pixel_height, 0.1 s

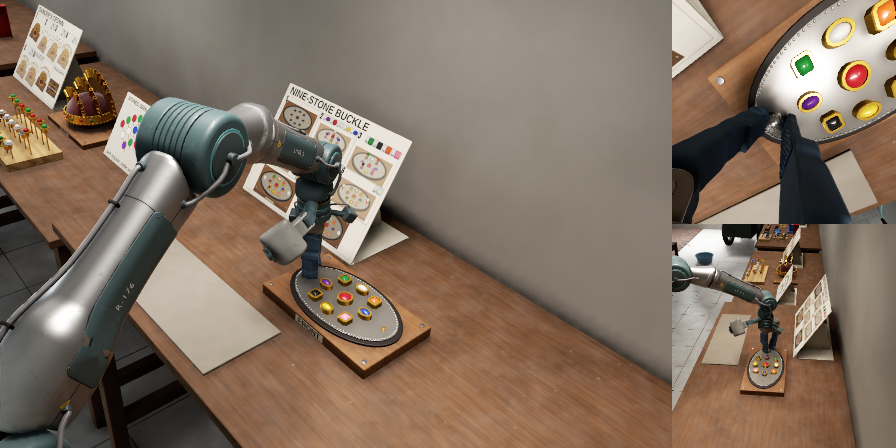R 0 733 965, 1 100 -2, -11 -2 -99, 21. Base. Camera 785, 4 54 84, 100 -7 0

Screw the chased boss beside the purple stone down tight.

R307270049500556501495 B500500500
